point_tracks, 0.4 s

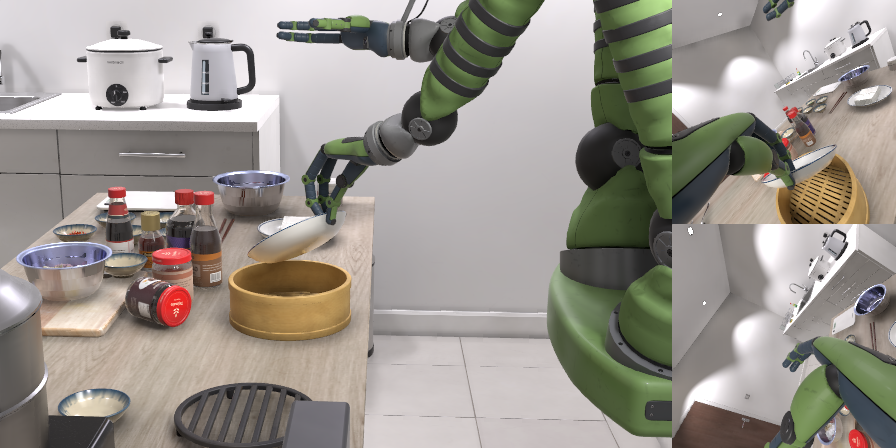R -59 -323 1584, -92 1 -40, -39 -10 91, 118, tips 15 -28 141, 23 110 144, 6 110 144. L -9 -16 1494, -30 84 46, 74 51 -44, 0, tips 14 -36 146, 23 -50 143, 6 -53 144. Camera 561, 0 -97 -26
0: (365.1, 30.8, 1.632)
1: (314.6, 22.1, 1.521)
2: (284.3, 29.4, 1.647)
3: (0.015, -0.028, 0.141)
4: (0.023, 0.110, 0.144)
5: (0.006, 0.110, 0.144)
10: (353.0, 144.8, 1.439)
11: (333.8, 215.8, 1.490)
12: (324.2, 209.2, 1.498)
13: (0.014, -0.036, 0.146)
14: (0.023, -0.050, 0.143)
15: (0.006, -0.053, 0.144)

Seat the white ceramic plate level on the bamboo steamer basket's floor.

0: (365.1, 30.8, 1.632)
1: (314.7, 22.2, 1.521)
2: (284.3, 29.3, 1.647)
10: (352.5, 153.2, 1.436)
11: (332.9, 223.9, 1.487)
12: (323.4, 217.3, 1.496)
13: (0.021, -0.062, 0.142)
14: (0.020, -0.036, 0.136)
15: (0.005, -0.040, 0.137)
